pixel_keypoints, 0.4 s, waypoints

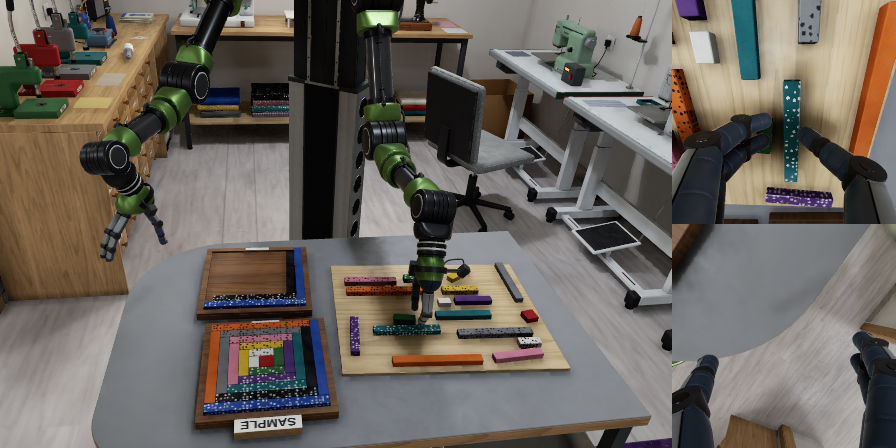R -475 53 1277, -11 93 34, -61 21 -76, 126, tips 0 -75 146, 12 74 147, -12 74 147. L 187 191 1173, -5 83 55, -3 55 -84, 25, tips 0 22 145, 12 -20 147, -12 -21 147. Base. Camera 828, 4 -85 -52

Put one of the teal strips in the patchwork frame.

R300460500 L601570499595645499592627494t500500500i500500500m500501500 B500501499
